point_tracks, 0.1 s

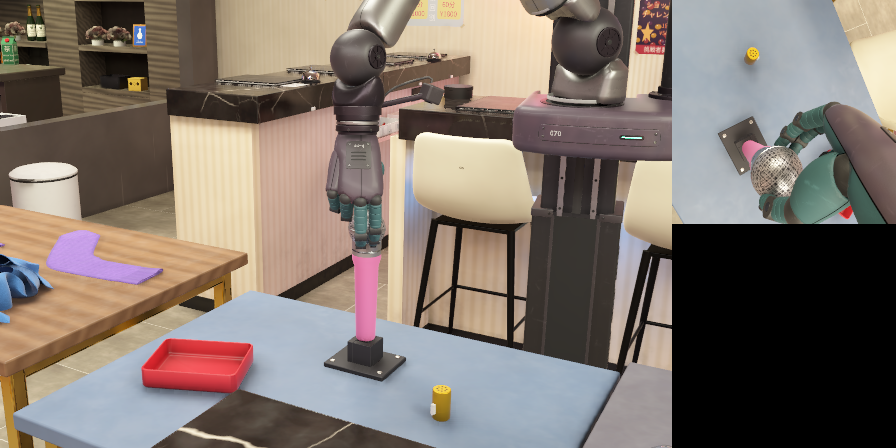R 45 2 1169, 1 71 71, -3 71 -71, 45, tips 16 16 124, 23 75 125, 6 76 125, -10 42 56, -22 42 51. Base. Camera 548, 0 -96 -28
0: (367.4, 160.3, 1.084)
1: (366.0, 208.5, 1.192)
2: (366.0, 240.4, 1.146)
3: (0.016, 0.016, 0.124)
4: (0.023, 0.075, 0.125)
5: (0.006, 0.076, 0.125)
6: (-0.010, 0.042, 0.056)
7: (-0.022, 0.042, 0.051)
base: (0.000, 0.000, 0.000)

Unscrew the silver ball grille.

0: (393.2, 158.1, 1.096)
1: (358.2, 212.4, 1.184)
2: (376.6, 235.4, 1.156)
3: (0.016, 0.034, 0.121)
4: (0.023, 0.066, 0.124)
5: (0.006, 0.067, 0.123)
7: (-0.021, 0.042, 0.051)
